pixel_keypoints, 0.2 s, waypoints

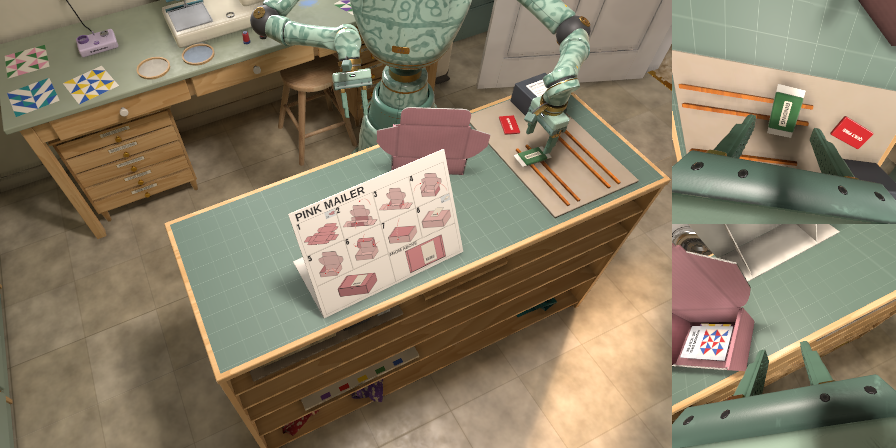R 61 -334 1585, 14 97 21, -99 15 -5, 45. L 590 -245 1535, 4 58 82, -36 -75 55, 76. Base. Camera 1220, -4 -59 -81

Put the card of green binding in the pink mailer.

R514272499530331500508335500 L706352536 B500500500
